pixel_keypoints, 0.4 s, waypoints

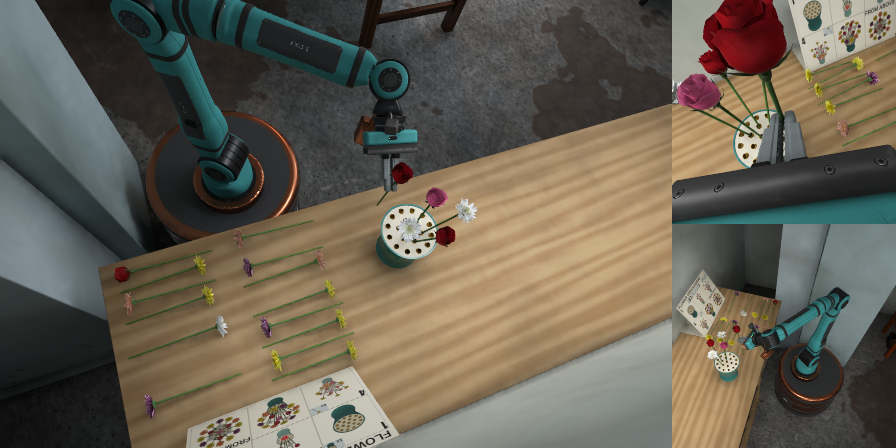R 122 -85 971, 5 97 25, -99 8 -14, 4. Base. Camera 1968, 11 -37 -92

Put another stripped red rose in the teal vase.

R595357542611432519601436510 B500500500
